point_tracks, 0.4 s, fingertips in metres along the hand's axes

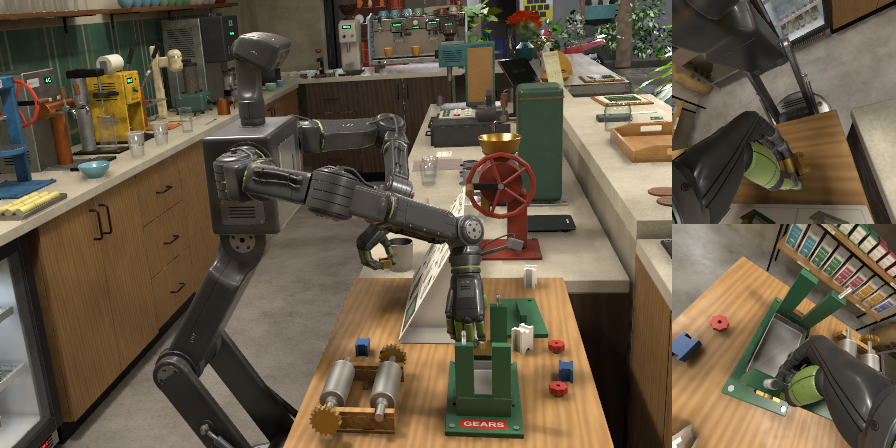R 293 235 1518, 22 85 47, -23 52 -82, 0, tips 16 32 125, 20 42 119, 4 51 122, -13 54 122, -28 56 109. L 113 112 2027, 28 88 38, 94 -32 6, 24, tips 14 -5 126, 20 -43 119, 4 -45 117, -11 -44 113, -23 -47 103. Base. Camera 767, -7 -96 -28
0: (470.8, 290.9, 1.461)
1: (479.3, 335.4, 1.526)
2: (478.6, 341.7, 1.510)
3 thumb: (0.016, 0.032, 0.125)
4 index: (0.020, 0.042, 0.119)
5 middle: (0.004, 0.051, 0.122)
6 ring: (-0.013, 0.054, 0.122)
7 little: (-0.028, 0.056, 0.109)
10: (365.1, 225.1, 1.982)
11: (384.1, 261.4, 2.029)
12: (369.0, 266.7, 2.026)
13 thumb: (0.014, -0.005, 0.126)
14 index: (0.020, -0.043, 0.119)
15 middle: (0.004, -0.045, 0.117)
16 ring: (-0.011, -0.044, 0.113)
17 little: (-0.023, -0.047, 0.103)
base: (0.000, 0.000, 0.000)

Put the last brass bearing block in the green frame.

0: (469.8, 247.4, 1.435)
1: (479.3, 288.2, 1.518)
2: (477.1, 307.1, 1.466)
3 thumb: (0.015, 0.017, 0.124)
4 index: (0.021, 0.075, 0.125)
5 middle: (0.004, 0.075, 0.125)
6 ring: (-0.012, 0.072, 0.122)
7 little: (-0.028, 0.077, 0.110)
10: (364.7, 220.0, 1.977)
11: (381.2, 257.3, 2.024)
12: (371.2, 260.8, 2.023)
13 thumb: (0.012, -0.025, 0.126)
14 index: (0.020, -0.035, 0.114)
15 middle: (0.006, -0.037, 0.111)
